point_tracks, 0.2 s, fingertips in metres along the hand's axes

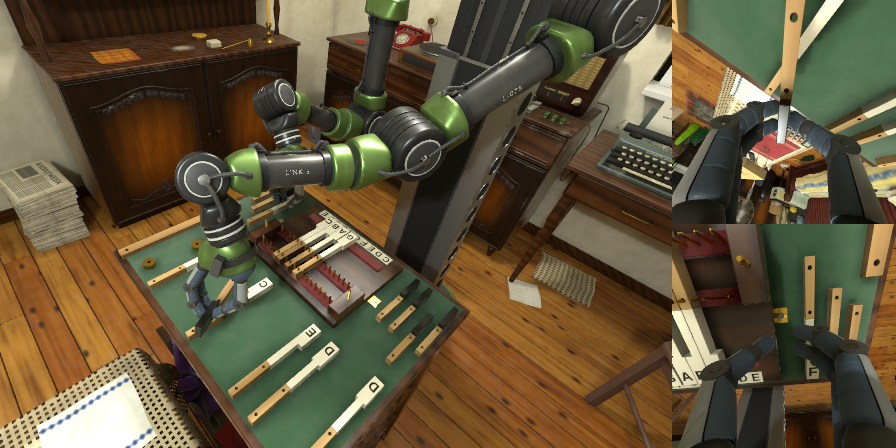R -126 -62 877, -19 76 62, -70 -54 46, 20, tips 0 -19 145, 12 18 146, -12 18 147. L -214 145 603, -38 82 43, 91 42 1, 5, tips 0 11 144, 12 -11 147, -12 -12 147. Base. Camera 1397, 11 -74 -66
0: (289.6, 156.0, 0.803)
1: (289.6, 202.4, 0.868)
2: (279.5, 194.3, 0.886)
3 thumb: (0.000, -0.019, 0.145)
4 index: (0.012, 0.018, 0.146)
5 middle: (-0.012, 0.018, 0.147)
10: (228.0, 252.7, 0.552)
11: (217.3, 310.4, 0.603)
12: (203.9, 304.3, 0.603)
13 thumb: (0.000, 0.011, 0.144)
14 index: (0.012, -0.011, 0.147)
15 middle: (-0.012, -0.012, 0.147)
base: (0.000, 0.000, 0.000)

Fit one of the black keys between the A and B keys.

0: (282.3, 150.7, 0.831)
1: (282.7, 196.6, 0.893)
2: (273.0, 189.0, 0.912)
5 middle: (-0.012, 0.018, 0.146)
10: (222.0, 240.0, 0.553)
11: (202.7, 296.2, 0.602)
12: (190.9, 292.9, 0.595)
13 thumb: (0.000, -0.016, 0.127)
14 index: (0.012, 0.015, 0.133)
15 middle: (-0.012, 0.012, 0.134)
